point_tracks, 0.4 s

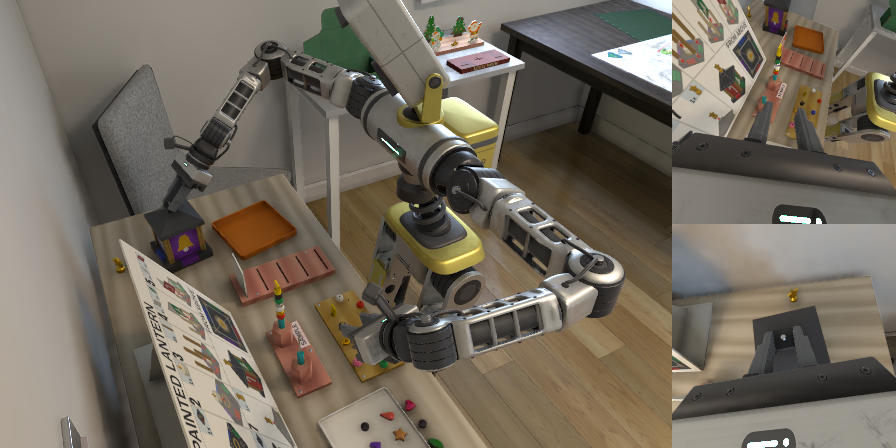R -414 -53 1383, -57 81 14, -57 -51 64, 26. L 35 174 951, -47 3 88, 81 -38 44, 32. Base. Camera 1003, -1 -77 -64
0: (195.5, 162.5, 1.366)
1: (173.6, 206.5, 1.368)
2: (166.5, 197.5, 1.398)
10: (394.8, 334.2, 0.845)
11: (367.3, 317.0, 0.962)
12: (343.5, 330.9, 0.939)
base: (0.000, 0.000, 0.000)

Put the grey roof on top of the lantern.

0: (195.4, 162.5, 1.366)
1: (175.0, 208.3, 1.363)
2: (165.2, 195.8, 1.403)
10: (394.8, 334.2, 0.844)
11: (367.3, 317.0, 0.962)
12: (343.5, 330.9, 0.939)
